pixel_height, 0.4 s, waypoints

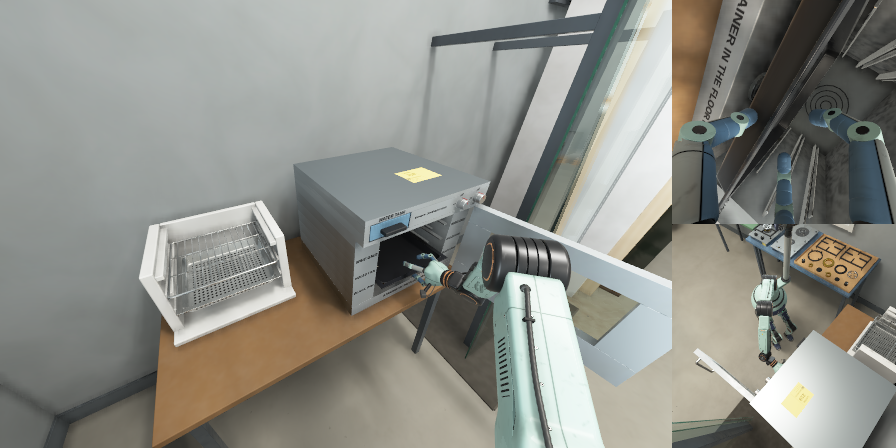R 310 646 687, -44 38 81, -19 -93 33, 66, tips 0 -42 146, 35 20 147, -35 21 147. Base. Head -17 33. Camera 769, 0 55 84, 100 0 0

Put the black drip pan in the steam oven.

R404257123501500500499t500502500i501500500m500500500 B500500500 E499501
